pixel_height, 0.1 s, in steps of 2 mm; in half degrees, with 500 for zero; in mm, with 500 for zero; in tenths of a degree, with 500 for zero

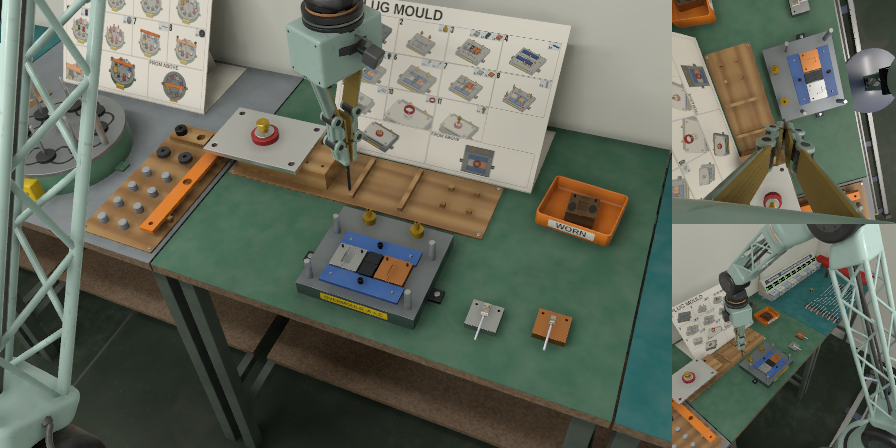R -52 724 877, -2 100 -2, -76 -2 -65, 3. Base. Camera 1672, -7 72 70, 100 9 0

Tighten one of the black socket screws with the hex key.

R352158477500463500497 B500500500
